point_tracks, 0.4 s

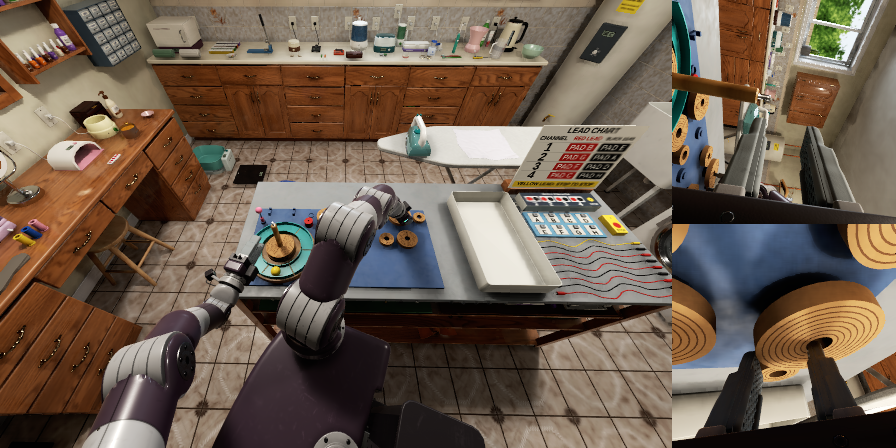R 298 -27 1019, 50 21 84, -48 -74 47, 39. L -245 60 741, 30 -75 59, 0 -62 -79, 31. Base. Head -69 52. Camera 850, 0 -61 -79
0: (396.5, 209.7, 0.918)
1: (408.9, 221.9, 1.005)
2: (400.2, 211.8, 1.033)
10: (235.4, 276.2, 0.670)
11: (254.0, 237.4, 0.721)
12: (258.4, 246.5, 0.761)
base: (0.000, 0.000, 0.000)
head: (-1.207, 0.908)

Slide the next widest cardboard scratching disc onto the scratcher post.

0: (390.5, 204.1, 0.859)
1: (401.7, 213.9, 0.957)
2: (390.6, 205.5, 0.979)
10: (235.2, 276.3, 0.670)
11: (253.9, 237.5, 0.720)
12: (258.2, 246.6, 0.760)
head: (-1.205, 0.908)
